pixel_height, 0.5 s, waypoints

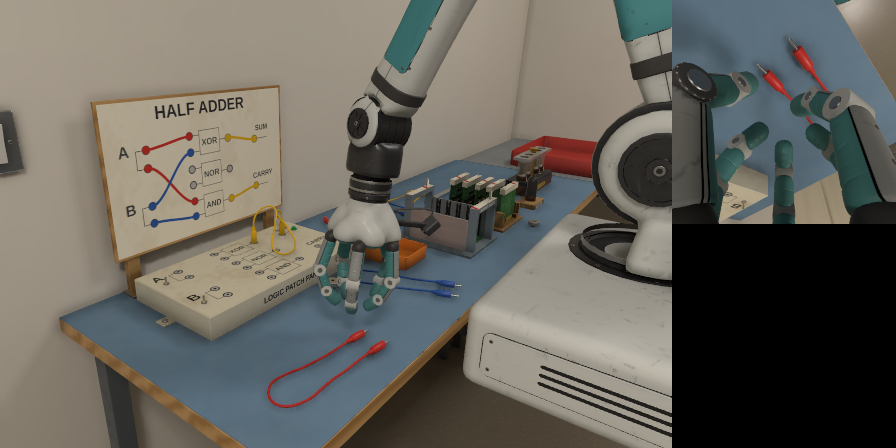R 33 362 664, -11 99 -10, -71 -15 -68, 53, tips 0 -47 147, 22 -7 147, 17 23 147, -17 23 147, -22 -7 147. Base. Camera 440, 0 35 94, 100 -1 0

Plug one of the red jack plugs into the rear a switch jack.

R348330025500497500501t500501500i500500500m500500501r500501501l499501499 B500500500
